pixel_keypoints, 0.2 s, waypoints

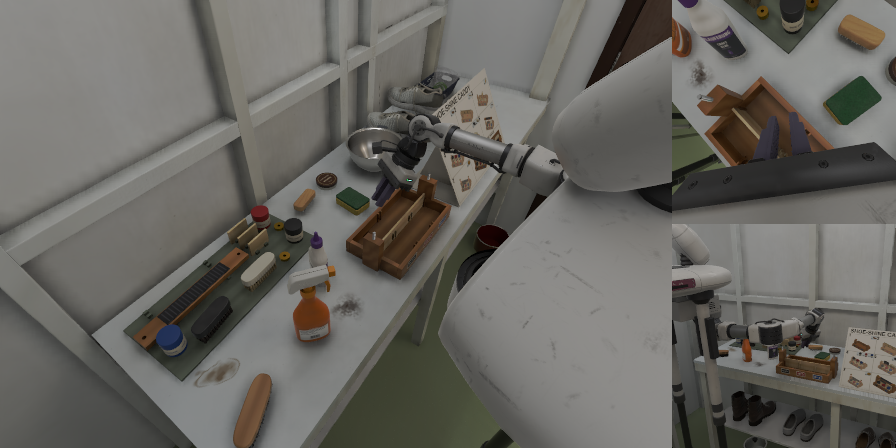R 116 -67 1010, -45 74 51, -34 -66 67, 16. Base. Camera 795, -3 -71 -70

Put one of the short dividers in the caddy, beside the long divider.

R563410498542470497536455503 B500500500
